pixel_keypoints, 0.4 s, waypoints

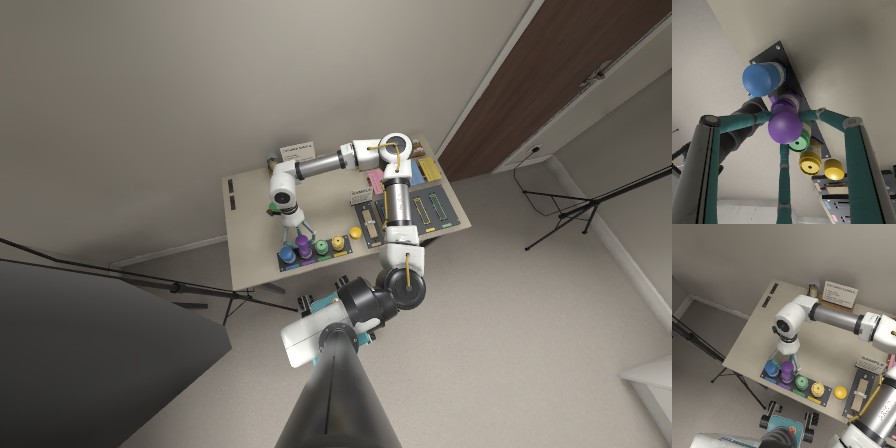R -141 72 917, 8 61 79, 66 -62 41, 45, tips 0 -26 198, 25 16 199, -26 16 199. Camera 1016, 0 -36 -93

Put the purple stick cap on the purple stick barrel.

R459502512461534512469523506t500534488i453470476m546473478
